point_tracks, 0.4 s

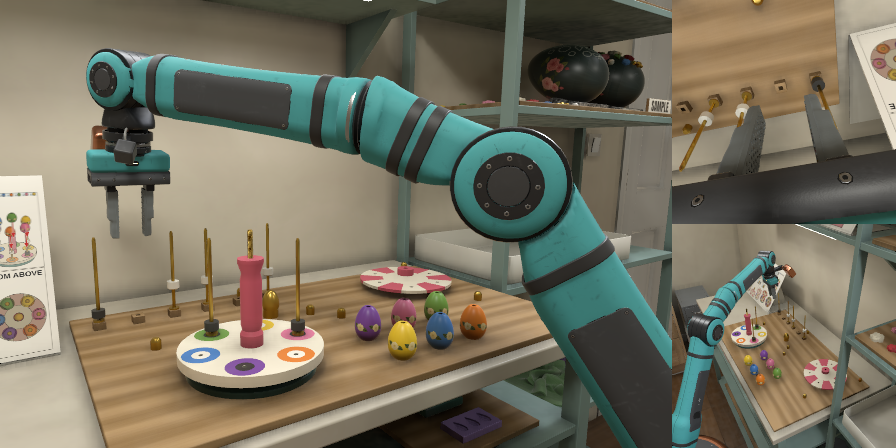R -322 7 776, -8 96 26, -84 7 -54, 36. Base. Camera 318, 1 -99 -16
0: (127.7, 151.0, 0.744)
1: (148.5, 226.1, 0.791)
2: (110.7, 228.9, 0.761)
base: (0.000, 0.000, 0.000)

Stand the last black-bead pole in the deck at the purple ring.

0: (91.4, 151.7, 0.740)
1: (113.5, 226.2, 0.790)
2: (74.4, 229.1, 0.760)
